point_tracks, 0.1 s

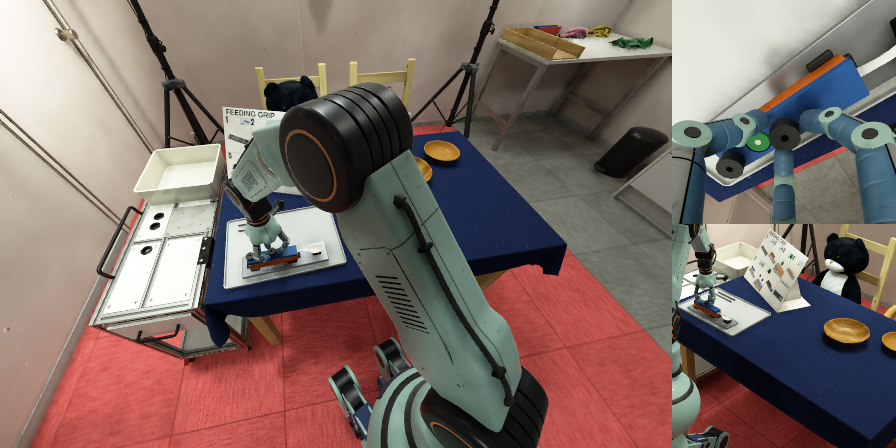R -195 80 715, 0 63 78, 60 62 -50, 30, tips 0 -23 146, 20 12 147, -20 11 147. Camera 678, 0 -63 -78
0: (260.8, 224.7, 0.622)
1: (266.5, 244.0, 0.727)
2: (274.3, 255.3, 0.702)
3: (0.000, -0.023, 0.146)
4: (0.020, 0.012, 0.147)
5: (-0.020, 0.011, 0.147)

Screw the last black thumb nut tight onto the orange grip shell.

0: (260.8, 224.8, 0.622)
1: (266.4, 244.0, 0.727)
2: (274.5, 255.1, 0.703)
5: (-0.020, 0.011, 0.146)
